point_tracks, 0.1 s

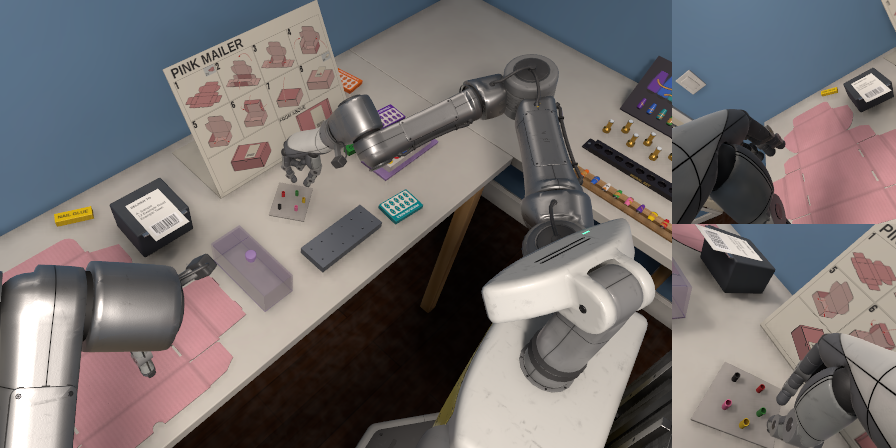R -80 -100 1253, -7 62 78, -94 -30 15, 5, tips 16 35 134, 17 66 135, 7 47 80, -11 44 71. L -270 136 688, -7 62 78, 83 48 -30, 104, tips 9 10 133, 25 -112 135, 6 -113 135, -11 -113 131. Camera 977, 7 -62 -78
0: (300.5, 138.7, 1.159)
1: (304.5, 179.8, 1.251)
2: (294.0, 176.6, 1.255)
3: (0.016, 0.035, 0.134)
4: (0.017, 0.066, 0.135)
5: (0.007, 0.047, 0.080)
6: (-0.011, 0.044, 0.071)
10: (87.4, 281.9, 0.595)
11: (151.2, 362.2, 0.670)
12: (80.0, 308.1, 0.707)
13: (0.009, 0.010, 0.133)
14: (0.025, -0.112, 0.135)
15: (0.006, -0.113, 0.135)
16: (-0.011, -0.113, 0.131)

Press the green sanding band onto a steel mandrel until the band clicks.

0: (298.8, 142.3, 1.163)
1: (303.1, 182.9, 1.256)
2: (292.4, 179.9, 1.259)
4: (0.017, 0.066, 0.136)
10: (87.7, 281.9, 0.594)
11: (151.4, 362.2, 0.670)
12: (80.1, 308.0, 0.707)
